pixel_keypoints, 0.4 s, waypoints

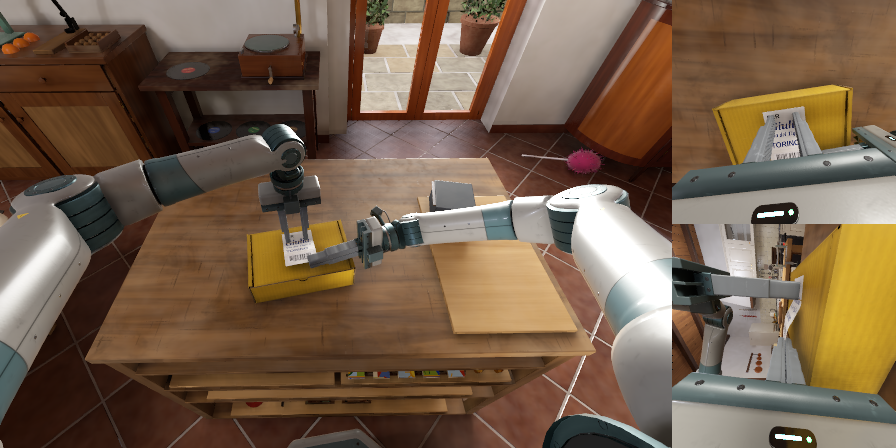R -53 86 712, -95 28 -16, 9 71 70, 0. L -100 28 771, 0 67 74, 98 -16 14, 33. Base. Head -9 49. Camera 688, 0 -66 -75

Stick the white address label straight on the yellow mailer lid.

R525535490476551482478564495 L455474496472515507448522506 B500500500 E500500
